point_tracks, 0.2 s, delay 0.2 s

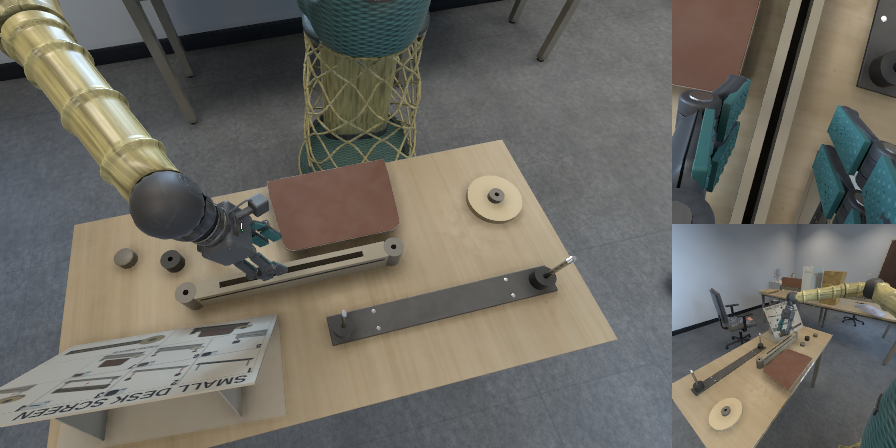R -124 56 649, 39 35 85, 22 86 -45, 57. Base. Camera 1507, -1 -46 -89
0: (224.4, 232.4, 0.547)
1: (264.9, 235.1, 0.667)
2: (270.5, 273.0, 0.632)
base: (0.000, 0.000, 0.000)

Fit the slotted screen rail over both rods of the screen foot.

0: (222.4, 234.2, 0.553)
1: (262.7, 236.5, 0.672)
2: (268.1, 274.2, 0.638)
